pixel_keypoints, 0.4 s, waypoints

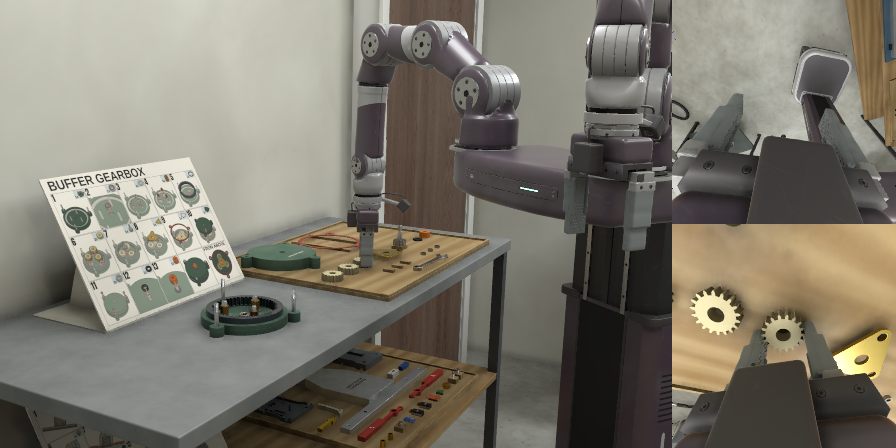R 71 82 1867, -1 98 20, -1 -20 98, 47. L 340 10 1008, -1 98 20, -42 -19 89, 94. Base. Camera 483, 1 -98 -20

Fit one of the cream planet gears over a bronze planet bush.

R531459497530537499529529494 L772370500 B500500500
